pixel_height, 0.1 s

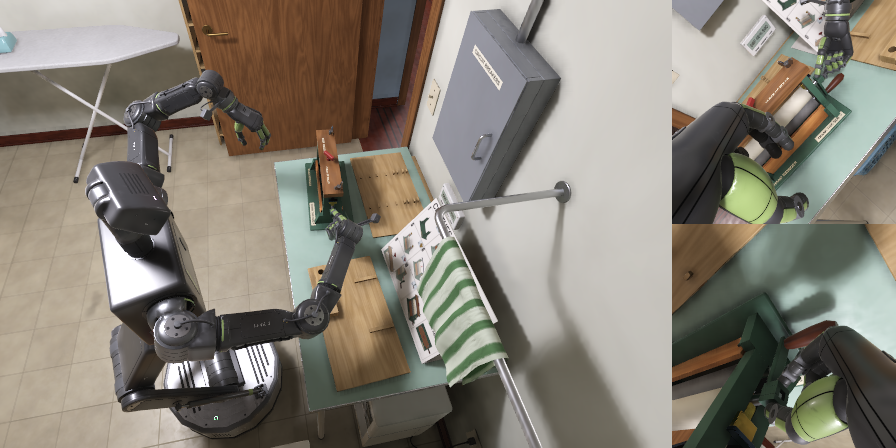R 23 1102 827, -40 18 90, 18 98 -12, 7, tips 16 32 124, 15 62 125, 7 45 63, -10 43 56, -22 42 51. L -247 892 958, 0 100 -1, -99 0 16, 44, tips 15 -17 124, 24 -77 126, 6 -77 125, -10 -40 66, -21 -39 60. Base. Camera 1212, 2 81 58, 100 -3 0

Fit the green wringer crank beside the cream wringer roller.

R332211112500500500493t505535484i507467483m500500500r500500500l501499501 L252142321t500500500i500499500r500500500l500500499 B500500500
